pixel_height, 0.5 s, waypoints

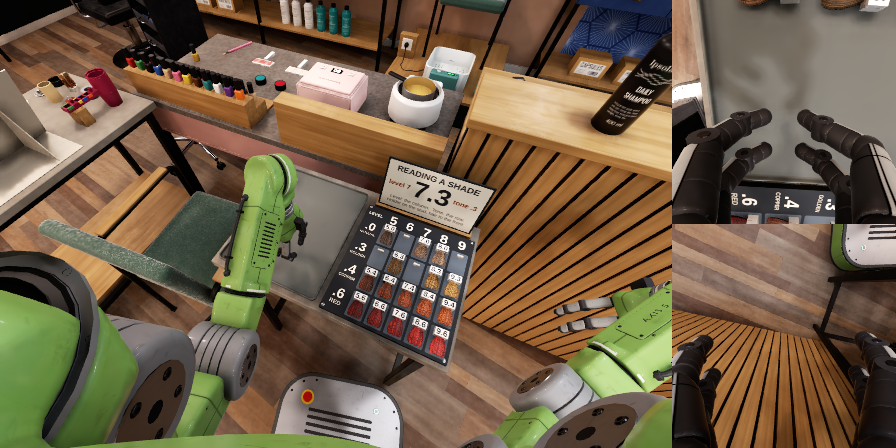R 553 625 158, 0 100 0, -98 0 18, 126, tips 18 -74 147, 18 74 147, -18 74 147, -18 -74 147. L -116 642 362, 1 100 0, 37 0 93, 23, tips 19 19 146, 18 -19 147, -18 -19 147, -18 19 147. Base. Head 10 56. Camera 700, 0 83 55, 100 0 0

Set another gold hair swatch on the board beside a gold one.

R599325075500500500500 L251230054501497501499t500500500i500501500m500501500r500500500 B500500500
